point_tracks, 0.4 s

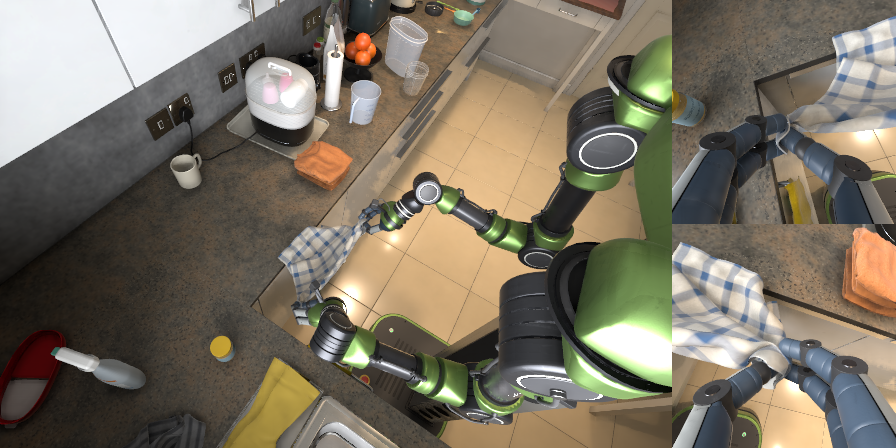R 90 -13 1061, -61 8 79, 25 -92 29, 0, tips 0 -6 144, 12 4 146, -12 2 147. L -91 221 894, -61 9 79, 73 -34 60, 0, tips 0 4 145, 12 -6 147, -12 -3 146. Base. Camera 1903, 9 -54 -84
0: (392.0, 215.1, 0.967)
1: (362.9, 221.8, 1.058)
2: (364.4, 216.0, 1.064)
3: (0.000, -0.006, 0.144)
4: (0.012, 0.004, 0.146)
5: (-0.012, 0.002, 0.147)
10: (327.3, 311.8, 0.799)
11: (303.5, 304.5, 0.900)
12: (297.6, 308.2, 0.888)
13: (0.000, 0.004, 0.145)
14: (0.012, -0.006, 0.147)
15: (-0.012, -0.003, 0.146)
base: (0.000, 0.000, 0.000)

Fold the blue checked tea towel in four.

0: (388.1, 213.6, 0.974)
1: (359.6, 220.7, 1.065)
2: (361.1, 214.8, 1.071)
3: (0.000, 0.021, 0.127)
4: (0.012, -0.017, 0.134)
5: (-0.012, -0.022, 0.133)
10: (323.1, 309.3, 0.806)
11: (300.2, 302.6, 0.906)
12: (294.2, 306.1, 0.895)
13: (0.000, -0.024, 0.126)
14: (0.012, 0.018, 0.134)
15: (-0.012, 0.017, 0.134)
base: (-0.008, 0.002, 0.000)
